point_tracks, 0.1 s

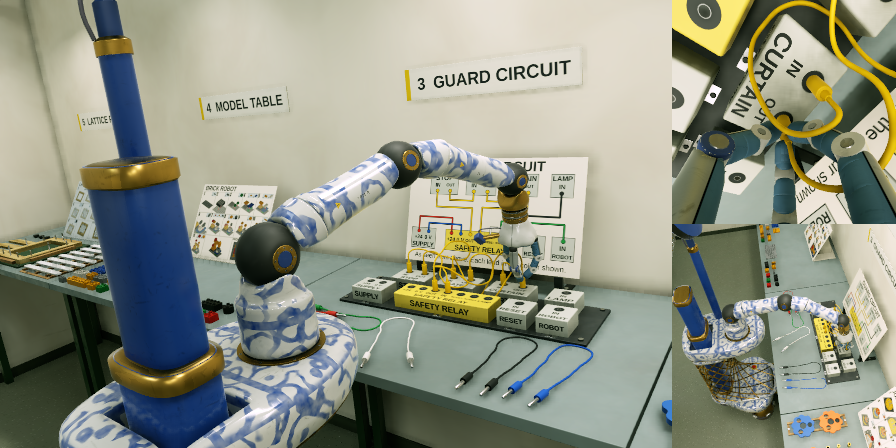R 458 123 1375, 21 91 37, 52 -42 74, 7, tips 0 -11 147, 10 6 147, -10 7 147. Base. Camera 1322, -12 -96 -24
0: (515.6, 229.1, 1.332)
1: (518.6, 275.5, 1.365)
2: (521.7, 270.2, 1.386)
3: (0.000, -0.011, 0.147)
4: (0.010, 0.006, 0.147)
5: (-0.010, 0.007, 0.147)
base: (0.000, 0.000, 0.000)

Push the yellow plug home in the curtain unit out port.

0: (515.5, 231.2, 1.333)
1: (518.5, 277.4, 1.367)
2: (521.4, 272.4, 1.387)
3: (0.000, -0.011, 0.146)
4: (0.010, 0.005, 0.148)
5: (-0.009, 0.005, 0.148)
